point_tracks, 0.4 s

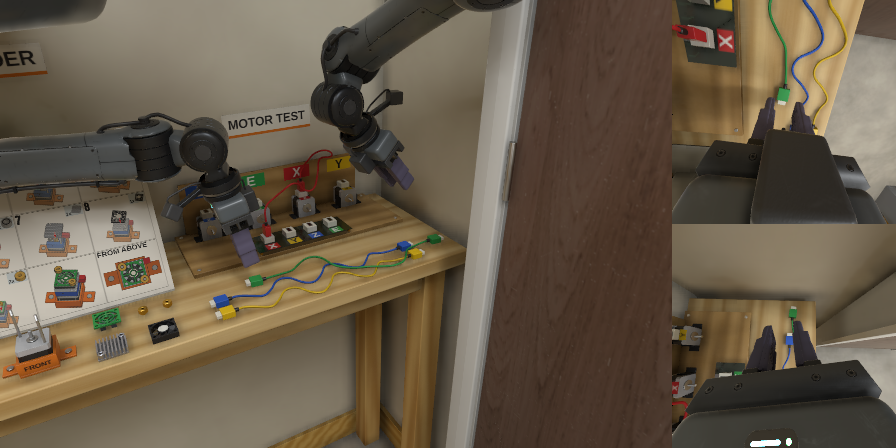R 120 -86 923, 57 53 63, 61 23 -75, 27. L -155 52 846, 22 83 51, 41 39 -82, 27. Base. Camera 479, -2 -90 -44
0: (364.7, 137.6, 0.848)
1: (389.5, 176.1, 0.941)
2: (407.0, 180.1, 0.905)
10: (223.1, 193.3, 0.785)
11: (249.6, 258.8, 0.826)
12: (242.6, 246.9, 0.865)
base: (0.000, 0.000, 0.000)

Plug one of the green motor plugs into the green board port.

0: (375.3, 181.5, 0.897)
1: (407.5, 210.4, 0.981)
2: (420.1, 218.6, 0.942)
10: (223.1, 193.3, 0.785)
11: (249.6, 258.7, 0.827)
12: (242.6, 246.9, 0.865)
